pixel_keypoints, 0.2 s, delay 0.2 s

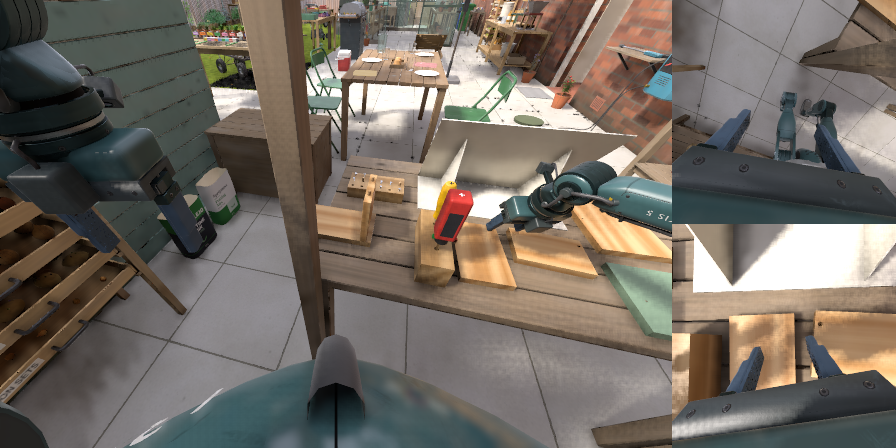R 425 5 607, 1 36 93, 100 1 -2, 60. L -216 18 279, 1 72 69, 100 -1 0, 89. Base. Head 0 44. Camera 500, 0 -72 -69

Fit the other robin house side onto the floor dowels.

R697462520643497513684499510 L234372502 B500500500
